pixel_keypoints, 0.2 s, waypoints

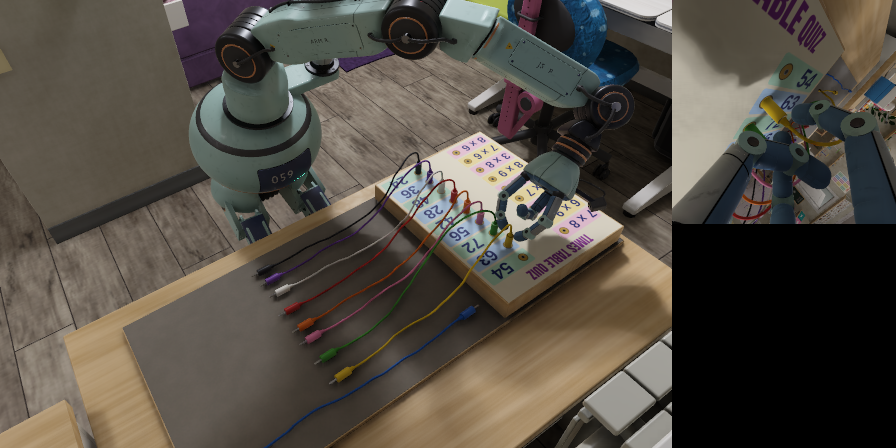R 314 11 927, -54 82 17, -56 -20 -81, 26, tips 0 29 102, 16 7 144, -15 7 144. Base. Camera 780, -7 -69 -72

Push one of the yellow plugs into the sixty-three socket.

R716423500678510497671505503t500500500i495499502m505499502 B500500500
